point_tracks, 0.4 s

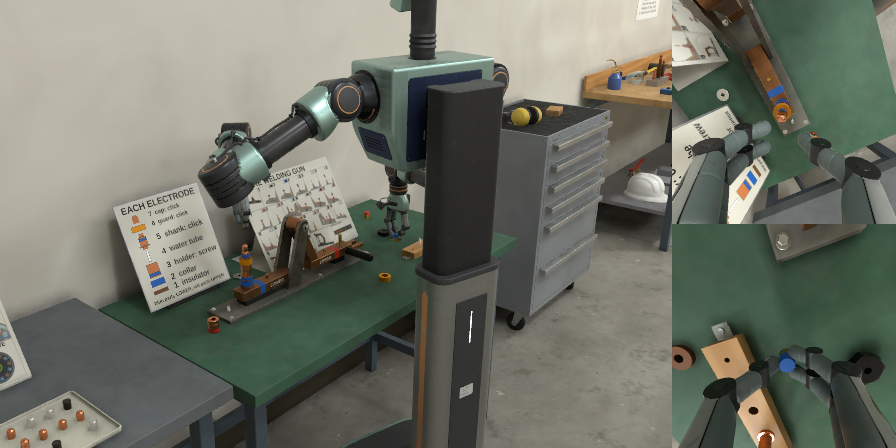R 205 34 2375, 1 93 36, -56 -30 78, 8, tips 0 -12 146, 12 13 148, -12 12 147. L -251 -10 1920, 3 93 36, 32 33 -89, 29, tips 0 24 145, 12 -22 146, -12 -22 146. Base. Camera 940, -1 -93 -36
0: (397.1, 199.3, 2.332)
1: (398.9, 234.4, 2.364)
2: (393.7, 231.9, 2.386)
3: (0.000, -0.012, 0.146)
4: (0.012, 0.013, 0.148)
5: (-0.012, 0.012, 0.147)
10: (238.9, 177.0, 1.877)
11: (244.4, 222.4, 1.898)
12: (240.6, 216.5, 1.942)
13: (0.000, 0.024, 0.145)
14: (0.012, -0.022, 0.146)
15: (-0.012, -0.022, 0.146)
base: (0.000, 0.000, 0.000)

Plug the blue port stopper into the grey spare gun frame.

0: (417.7, 189.8, 2.278)
1: (418.5, 225.5, 2.314)
2: (414.6, 223.7, 2.329)
3: (0.000, -0.003, 0.142)
4: (0.012, 0.004, 0.145)
5: (-0.012, 0.007, 0.144)
10: (239.0, 177.0, 1.877)
11: (244.5, 222.4, 1.898)
12: (240.7, 216.4, 1.942)
14: (0.012, -0.023, 0.146)
